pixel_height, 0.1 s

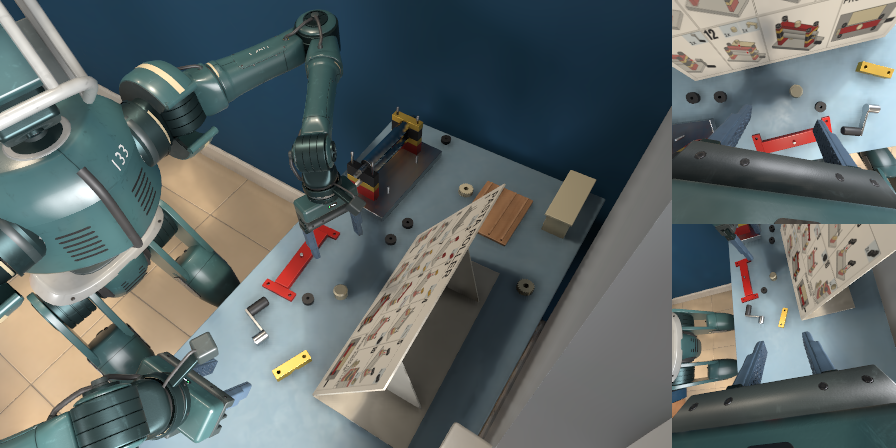R -197 672 251, 28 82 50, 83 5 -55, 50. L -55 816 577, 12 98 -17, -85 1 -52, 86. Base. Camera 950, -5 80 60, 100 7 0

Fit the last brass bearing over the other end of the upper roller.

R224378278500500500500 L333244131500500500508 B500501500
